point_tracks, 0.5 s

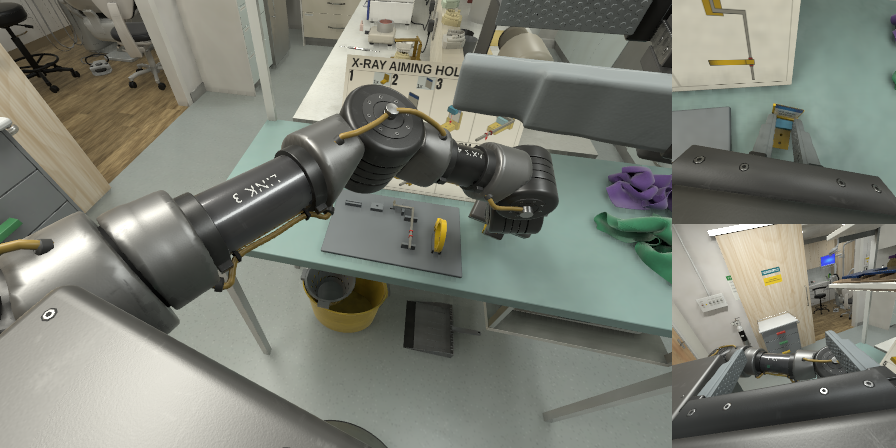R 90 -97 158, -89 -31 35, 46 -68 57, 110. L 361 -10 688, 35 5 94, 85 40 -34, 23. Camera 549, 0 -64 -76
0: (845.0, 65.3, 0.116)
1: (485.1, 89.6, 0.121)
2: (520.5, 3.8, 0.196)
10: (502.7, 214.7, 0.576)
11: (503.5, 222.2, 0.681)
12: (484.1, 214.8, 0.695)

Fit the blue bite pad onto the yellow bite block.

0: (845.6, 64.4, 0.116)
1: (485.5, 88.7, 0.121)
2: (520.8, 3.2, 0.195)
10: (502.1, 214.3, 0.577)
11: (506.4, 223.2, 0.679)
12: (480.3, 213.3, 0.699)
